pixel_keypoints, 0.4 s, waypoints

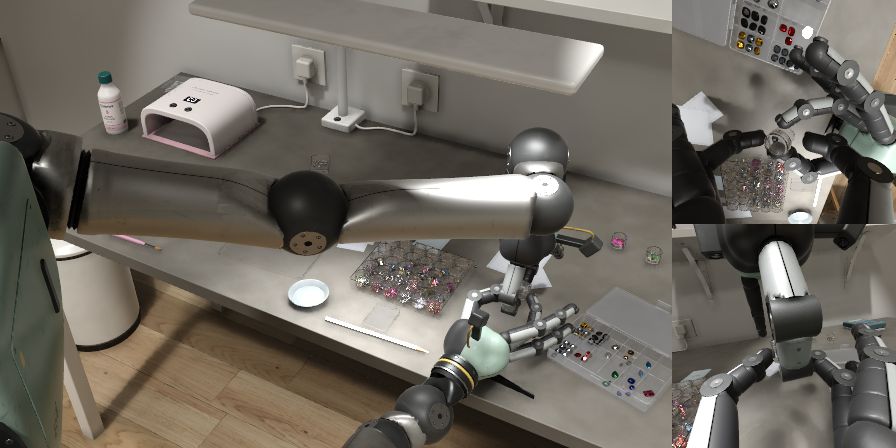R 261 105 1129, 63 -61 47, 76 41 -50, 18, tips 0 -19 145, 23 78 145, 0 17 146, -23 78 145. L 265 102 1131, 5 80 60, -50 54 -68, 35, tips 0 28 129, 23 -103 129, 0 -25 130, -23 -102 129. Camera 860, -4 -80 -60

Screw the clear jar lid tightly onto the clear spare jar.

R634693500672601497687613503t500508497i500500500m500487496r500500500 L689503497675619498687586496t500500500i500500500m500500501r500500501
